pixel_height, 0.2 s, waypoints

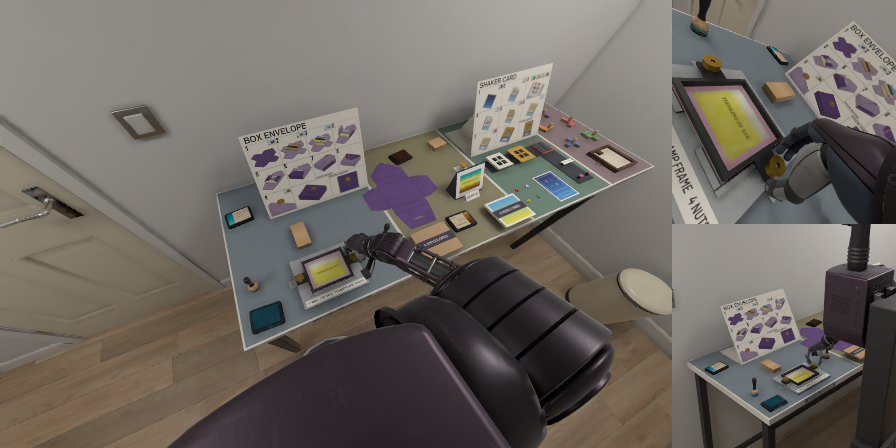R 58 668 306, 0 100 0, -69 0 72, 32, tips 13 17 104, 20 62 105, 5 62 105, -8 35 51, -18 33 47. Base. Head -29 57. Camera 712, 0 84 54, 100 0 0

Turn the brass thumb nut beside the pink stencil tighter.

R352253060500500500502t499500500i500501500m500501500r500500502l500500500 B500500500 E499498
